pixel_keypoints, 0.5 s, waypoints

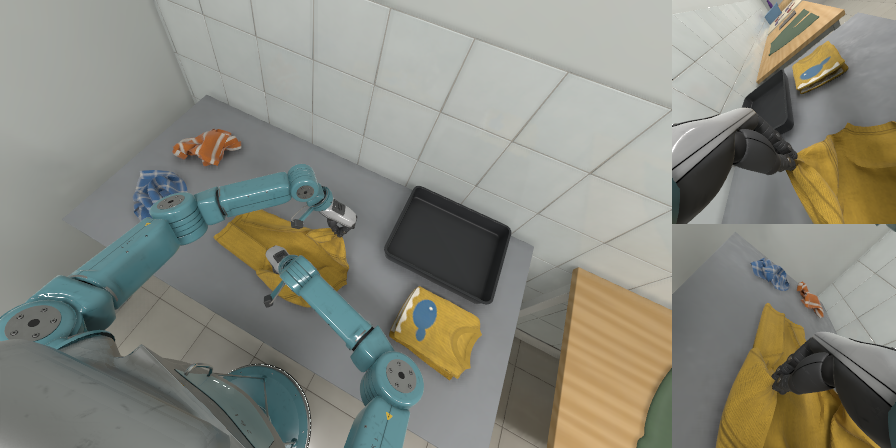R -161 132 879, -7 47 88, -53 -76 37, 0, tips 15 45 125, 22 51 126, 5 43 124. L 10 23 880, -7 47 88, -99 -14 -1, 0, tips 12 -41 125, 22 -48 125, 4 -49 125. Base. Camera 1692, 7 -47 -88

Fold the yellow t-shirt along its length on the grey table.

R441551435447580443443571443t506540478i495471484m500490494 L508477497501508498508509497t508460478i496525486m501512493 B500500500
